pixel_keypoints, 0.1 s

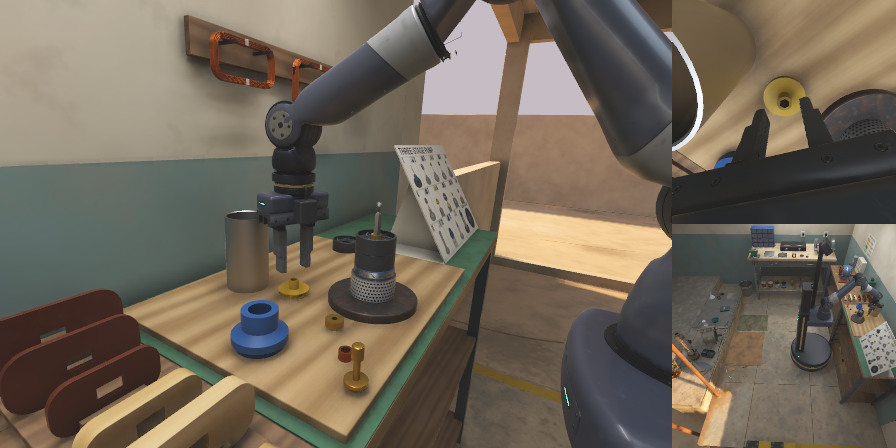R -72 65 586, -4 97 25, 78 -13 61, 36. Base. Camera 281, 4 -97 -25

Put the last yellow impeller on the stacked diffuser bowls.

R457456503442565502471555502 B500500500
